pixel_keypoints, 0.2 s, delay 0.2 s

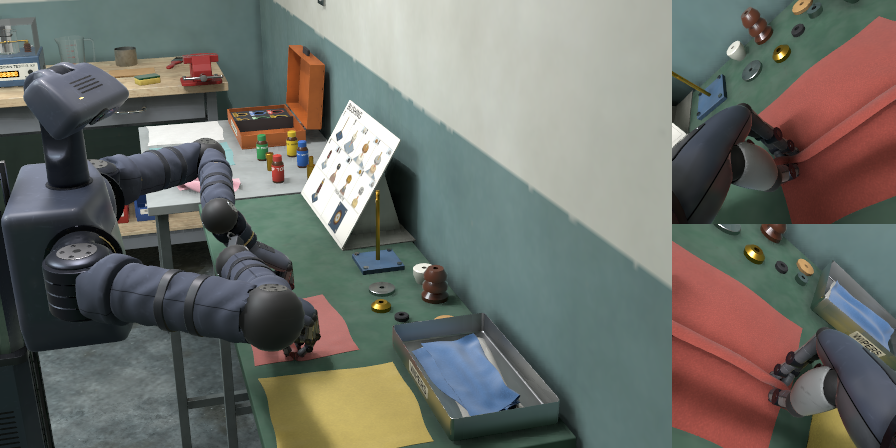R -76 235 1630, 1 92 40, 97 -10 21, 7, tips 15 32 126, 25 51 126, 6 56 126, -10 40 66, -21 39 60. L -128 162 1813, 1 94 34, -97 9 -21, 4, tips 15 -33 126, 25 -51 126, 7 -53 126, -10 -40 66, -22 -39 59. Base. Camera 843, -2 -93 -37

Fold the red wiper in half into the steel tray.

R458601500454684501464683500t506549472i493478488m498475485r500500497l501500496 L437534500434614501442613500t504463482i493518492m498518490r500500498l501500498 B500500500
